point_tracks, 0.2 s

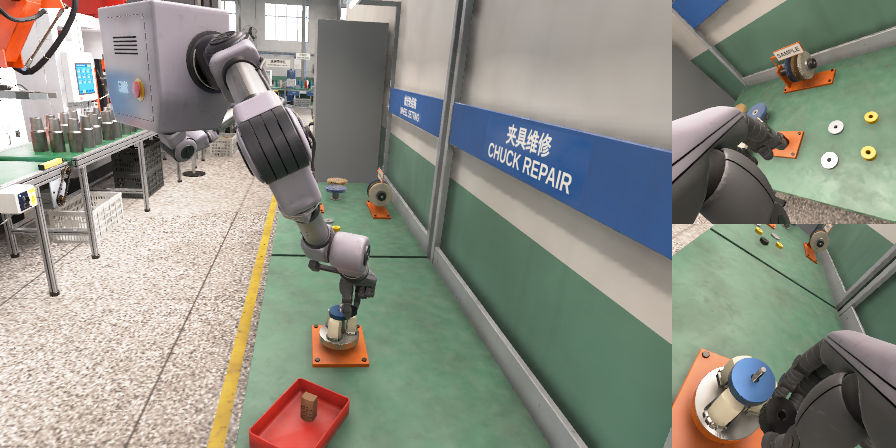R 34 205 1038, -4 94 34, 25 -32 91, 26, tips 15 26 124, 22 68 125, 5 67 124, -12 42 56, -28 39 52. L -305 -299 1788, -5 94 34, -69 21 -69, 96, tips 15 12 123, 26 -105 124, 5 -106 125, -16 -106 122, -40 -102 103. Base. Camera 685, 4 -94 -34
0: (351.8, 262.9, 0.997)
1: (346.9, 313.1, 1.016)
2: (351.1, 303.5, 1.059)
3: (0.015, 0.026, 0.124)
4: (0.022, 0.068, 0.125)
5: (0.005, 0.067, 0.124)
6: (-0.012, 0.042, 0.056)
7: (-0.028, 0.039, 0.052)
10: (261.2, 121.5, 1.747)
11: (250.0, 152.4, 1.748)
12: (272.6, 149.6, 1.828)
13: (0.015, 0.012, 0.123)
14: (0.026, -0.105, 0.124)
15: (0.005, -0.106, 0.125)
16: (-0.016, -0.106, 0.122)
17: (-0.040, -0.102, 0.103)
base: (0.000, 0.000, 0.000)

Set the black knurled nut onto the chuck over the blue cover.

0: (352.3, 260.9, 0.999)
1: (349.1, 309.6, 1.024)
2: (350.0, 302.8, 1.054)
3: (0.017, 0.045, 0.118)
4: (0.021, 0.058, 0.123)
5: (0.005, 0.059, 0.121)
7: (-0.027, 0.039, 0.052)
